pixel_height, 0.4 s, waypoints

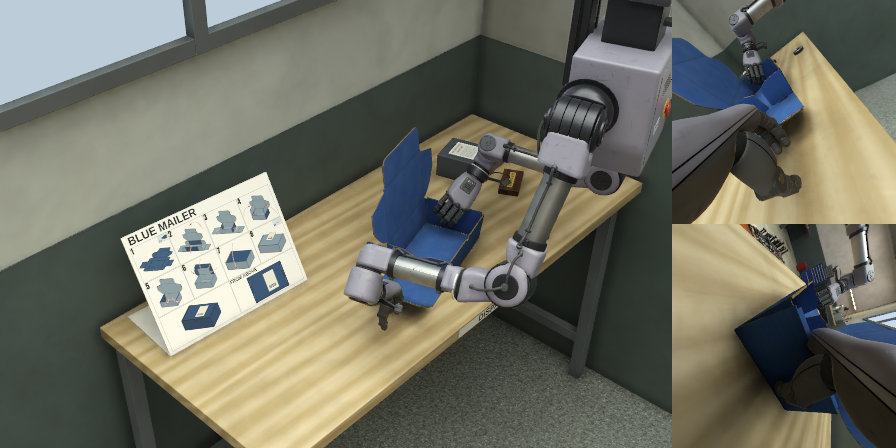R 302 1422 2025, -46 87 15, -38 -4 -92, 4, tips 15 44 122, 22 64 124, 5 63 124, -12 63 121, -32 65 109. L 115 1417 1612, 4 99 10, -44 11 -89, 40, tips 15 -18 125, 23 -75 125, 5 -72 125, -13 -76 121, -34 -77 110. Base. Camera 1451, -1 58 82, 100 1 0

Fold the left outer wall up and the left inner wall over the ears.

R448223018502500502496t503520490i499493498m500497499r500499499l500500500 L392305052523500489503t500500500i500500500m500495501r500500500l500500500 B500500500
